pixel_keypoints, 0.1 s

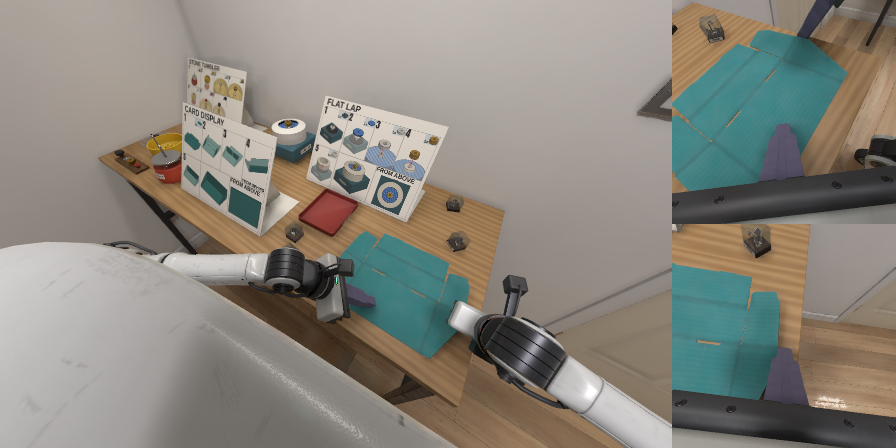R 308 223 515, 30 26 92, 83 41 -38, 0. L 81 191 549, 65 44 62, 11 75 -65, 0. Base. Head 29 49. Camera 1357, 0 -66 -75

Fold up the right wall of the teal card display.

R651650477622629490635639488 L500598511532623511530612511 B500500500
